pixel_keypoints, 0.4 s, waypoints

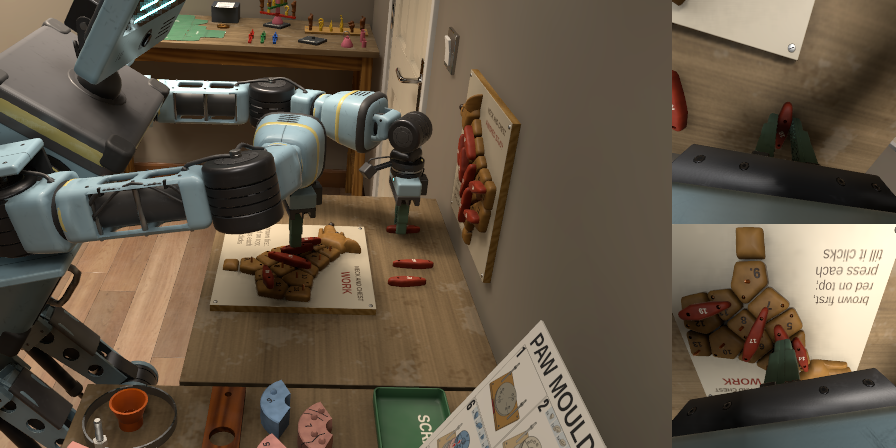R -76 30 1294, -5 88 48, -26 -47 84, 0. L 135 2 1449, -5 88 47, -7 -48 88, 19. Camera 695, 6 -88 -47

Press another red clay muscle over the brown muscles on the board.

R461432498460523498458515498 L569423501562498495564504507
